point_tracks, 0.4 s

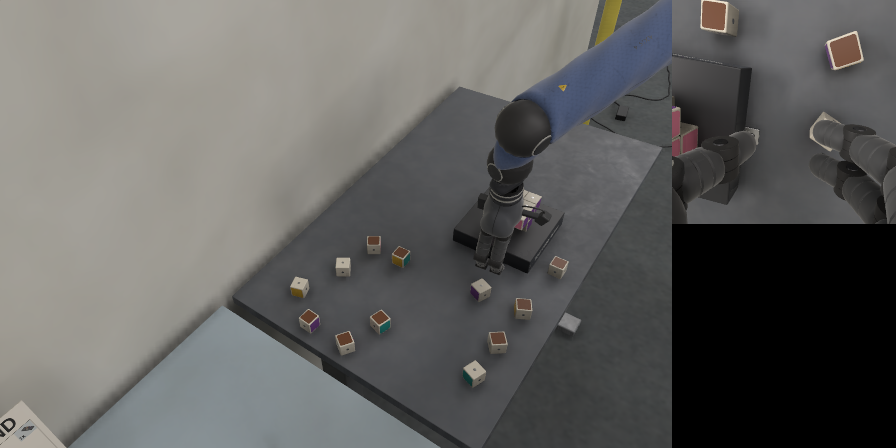R 338 54 1204, 14 61 78, -51 72 -47, 45, tips 0 -35 177, 15 33 178, -15 33 178. Base. Camera 1013, -8 -71 -70
0: (502.0, 213.1, 1.111)
1: (503.0, 237.6, 1.219)
2: (491.3, 260.8, 1.189)
3: (0.000, -0.035, 0.177)
4: (0.015, 0.033, 0.178)
5: (-0.015, 0.033, 0.178)
base: (0.000, 0.000, 0.000)

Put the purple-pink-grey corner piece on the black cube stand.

0: (478.4, 234.5, 1.118)
1: (494.9, 260.6, 1.212)
2: (470.5, 277.9, 1.201)
3: (0.000, -0.034, 0.177)
